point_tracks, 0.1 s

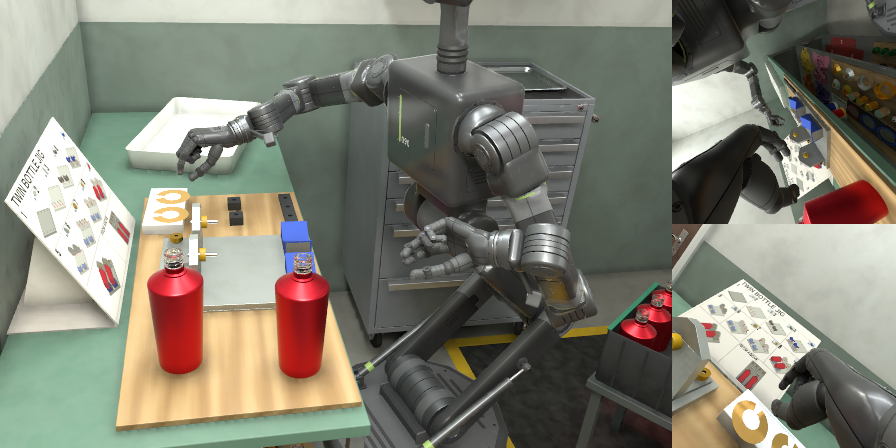R -339 -117 1537, -55 82 13, -69 -37 -62, 7, tips 15 31 124, 15 62 125, 6 44 74, -10 40 66, -21 39 60. L 134 70 1159, -94 33 0, 16 46 -87, 40, tips 15 -19 124, 24 -75 126, 7 -74 125, -10 -40 66, -21 -39 59. Base. Camera 762, 5 -89 -46
0: (214.0, 127.4, 1.521)
1: (191.0, 174.1, 1.545)
2: (181.1, 169.2, 1.528)
3: (0.015, 0.031, 0.124)
4: (0.015, 0.062, 0.125)
5: (0.006, 0.044, 0.074)
6: (-0.010, 0.040, 0.066)
7: (-0.021, 0.039, 0.060)
10: (478.7, 240.7, 1.159)
11: (417.4, 273.0, 1.133)
12: (408.3, 254.9, 1.185)
13: (0.015, -0.019, 0.124)
14: (0.024, -0.075, 0.126)
15: (0.007, -0.074, 0.125)
16: (-0.010, -0.040, 0.066)
17: (-0.021, -0.039, 0.059)
base: (0.000, 0.000, 0.000)

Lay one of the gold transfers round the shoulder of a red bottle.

0: (213.5, 127.6, 1.522)
1: (190.7, 174.3, 1.546)
2: (180.6, 169.3, 1.529)
3: (0.015, 0.030, 0.124)
5: (0.006, 0.043, 0.075)
6: (-0.010, 0.041, 0.066)
10: (478.1, 240.5, 1.159)
11: (416.8, 272.9, 1.133)
12: (407.8, 254.8, 1.186)
14: (0.024, -0.075, 0.125)
16: (-0.010, -0.040, 0.065)
17: (-0.021, -0.039, 0.060)
base: (0.013, 0.053, -0.093)
